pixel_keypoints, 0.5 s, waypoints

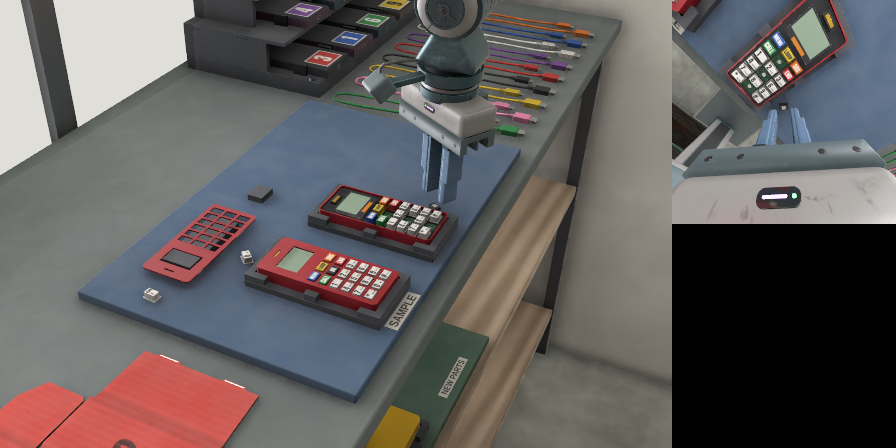R 120 -44 963, -1 82 57, -52 -49 70, 19. Camera 556, 0 -82 -57

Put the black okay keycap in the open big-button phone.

R609322511
